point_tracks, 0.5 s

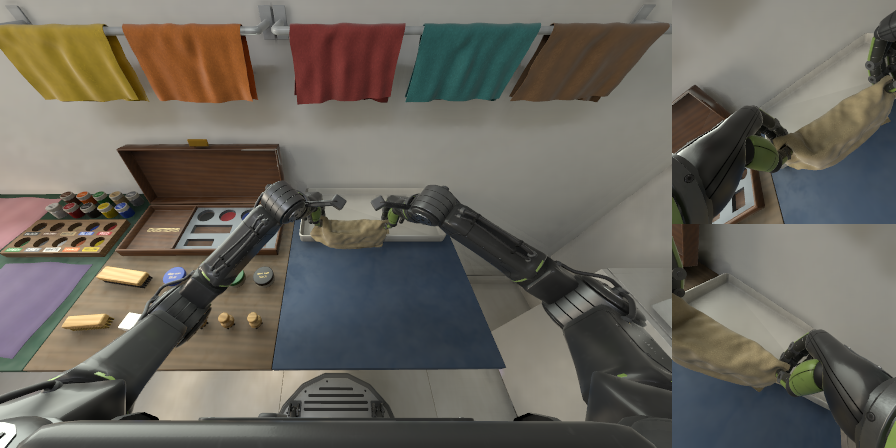R 147 3 653, -14 62 77, 0 -78 63, 0, tips 16 44 121, 20 59 125, 4 58 124, -12 55 122, -28 57 109. L -46 -5 640, 15 61 78, -9 79 -61, 0, tips 16 -42 122, 21 -58 125, 4 -55 124, -13 -52 121, -27 -54 109. Base. Head 0 49. Camera 1405, 0 -66 -75
0: (400.5, 194.4, 0.560)
1: (386.0, 226.8, 0.646)
2: (385.0, 221.5, 0.659)
3: (0.016, 0.044, 0.121)
4: (0.020, 0.059, 0.125)
5: (0.004, 0.058, 0.124)
6: (-0.012, 0.055, 0.122)
7: (-0.028, 0.057, 0.109)
10: (308.5, 190.9, 0.547)
11: (318.3, 224.0, 0.634)
12: (319.2, 218.5, 0.646)
13: (0.016, -0.042, 0.122)
14: (0.021, -0.058, 0.125)
15: (0.004, -0.055, 0.124)
16: (-0.013, -0.052, 0.121)
17: (-0.027, -0.054, 0.109)
base: (0.000, 0.000, 0.000)
head: (0.002, 0.850)

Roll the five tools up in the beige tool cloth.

0: (397.0, 182.6, 0.587)
1: (383.0, 213.0, 0.679)
2: (382.2, 207.8, 0.690)
3: (0.017, 0.052, 0.118)
4: (0.020, 0.052, 0.122)
5: (0.005, 0.056, 0.123)
6: (-0.013, 0.055, 0.122)
10: (309.0, 179.6, 0.573)
11: (318.3, 210.5, 0.667)
12: (319.2, 205.2, 0.678)
13: (0.017, -0.050, 0.119)
14: (0.021, -0.050, 0.123)
15: (0.004, -0.055, 0.123)
